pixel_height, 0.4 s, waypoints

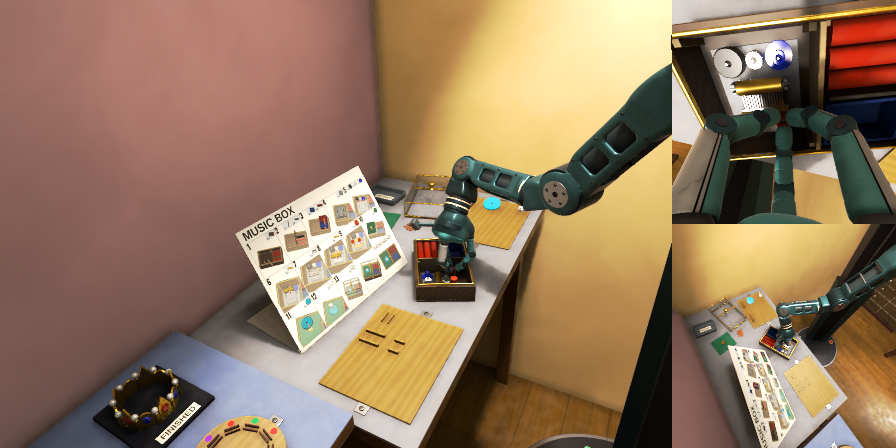R 225 692 978, 0 100 1, 68 0 74, 9, tips 0 -14 151, 10 6 151, -12 7 152. Base. Camera 734, -5 48 87, 99 10 0

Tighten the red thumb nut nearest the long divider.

R451266039500589501491t500501500i498499499m506496497 B500500500
